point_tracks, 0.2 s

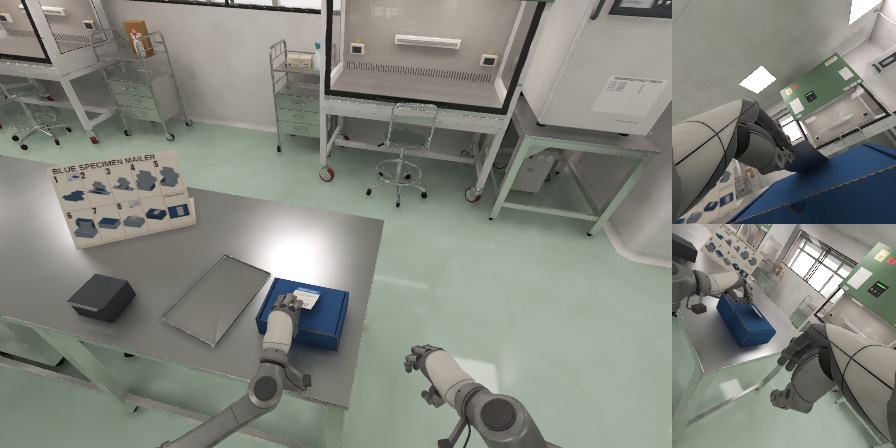R 177 334 690, -12 56 82, -33 -80 50, 40, tips 14 23 134, 25 79 136, 6 78 135, -11 79 131. L -107 223 890, 17 -22 96, 0 97 22, 0, tips 17 -44 134, 24 -55 135, 6 -58 135, -11 -57 130. Base. Camera 894, 3 -75 -66
0: (439.7, 368.9, 0.592)
1: (424.7, 394.6, 0.675)
2: (411.8, 365.4, 0.705)
3: (0.014, 0.023, 0.134)
4: (0.025, 0.079, 0.136)
5: (0.006, 0.078, 0.135)
6: (-0.011, 0.079, 0.131)
10: (281.9, 327.5, 0.775)
11: (296.1, 307.6, 0.893)
12: (296.0, 300.9, 0.888)
13: (0.017, -0.044, 0.134)
14: (0.024, -0.055, 0.135)
15: (0.006, -0.058, 0.135)
16: (-0.011, -0.057, 0.130)
base: (0.000, 0.000, 0.000)

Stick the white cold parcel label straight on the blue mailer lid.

0: (439.7, 368.7, 0.592)
1: (424.7, 394.6, 0.675)
2: (411.8, 365.2, 0.705)
3: (0.014, 0.022, 0.134)
10: (281.3, 331.2, 0.777)
11: (295.6, 310.9, 0.895)
12: (295.4, 304.3, 0.890)
13: (0.012, -0.055, 0.129)
14: (0.023, -0.048, 0.132)
15: (0.006, -0.054, 0.133)
